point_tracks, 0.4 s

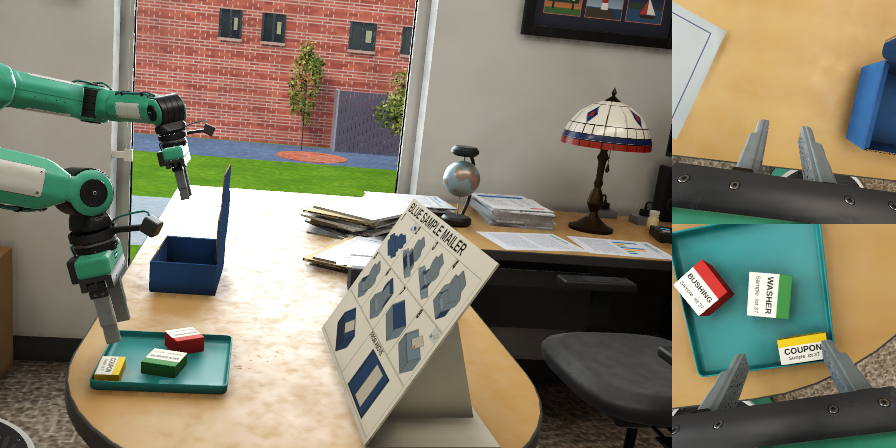R -333 152 1103, 17 95 26, 12 24 -96, 77. L -374 -77 1803, 17 96 24, 7 23 -97, 32. Base. Camera 502, 9 -97 -22
0: (96.4, 248.2, 1.072)
1: (121.6, 311.2, 1.150)
2: (110.6, 334.9, 1.056)
10: (173.8, 144.8, 1.774)
11: (183.3, 194.1, 1.778)
12: (186.1, 190.1, 1.828)
base: (0.000, 0.000, 0.000)

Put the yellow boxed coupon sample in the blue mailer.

0: (93.1, 251.8, 1.057)
1: (118.9, 315.6, 1.134)
2: (107.4, 339.8, 1.040)
10: (173.8, 144.8, 1.775)
11: (183.3, 194.1, 1.778)
12: (186.1, 190.2, 1.829)
